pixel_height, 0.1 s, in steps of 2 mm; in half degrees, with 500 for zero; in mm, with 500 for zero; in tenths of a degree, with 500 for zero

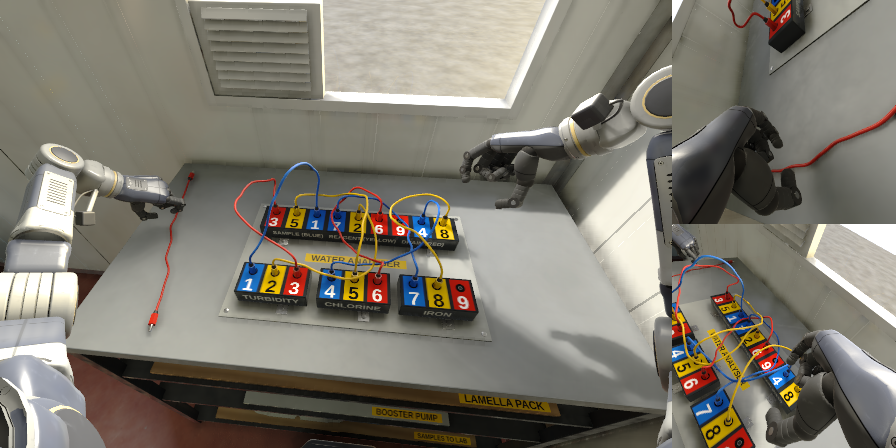R 246 337 384, -31 94 -16, -46 0 89, 39, tips 15 10 114, 15 84 116, 6 43 74, -10 41 66, -21 39 60. L -433 544 534, -9 97 24, -93 0 -36, 16, tips 17 -25 106, 17 -69 108, 7 -44 74, -10 -41 66, -22 -39 59. Base. Camera 1386, 0 73 68, 100 0 0

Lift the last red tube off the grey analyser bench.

R480192525500500500501t499499500i501500500m500500500r500500500l501500499 L166220416500500500494t500496500i500505500m499501500r500500500l500500500 B500500500
